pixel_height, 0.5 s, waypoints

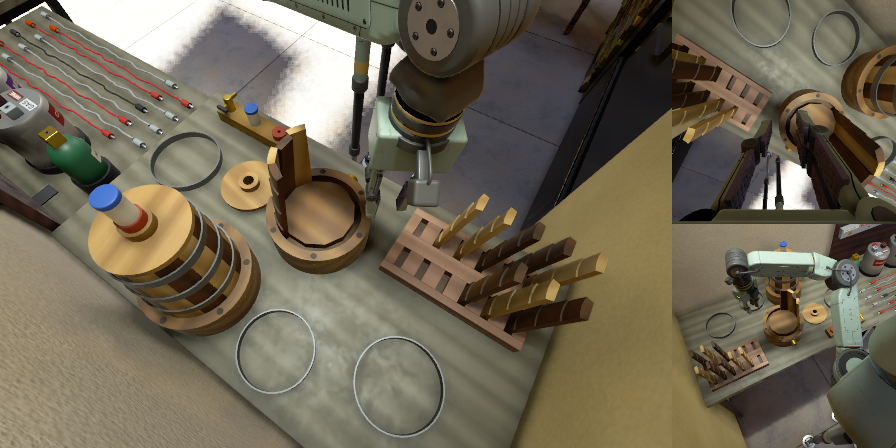R 66 377 229, -9 100 0, -100 -9 1, 30. Base. Camera 652, -1 89 45, 100 1 0

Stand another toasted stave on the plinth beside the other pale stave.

R525261234499562500500 B500500500
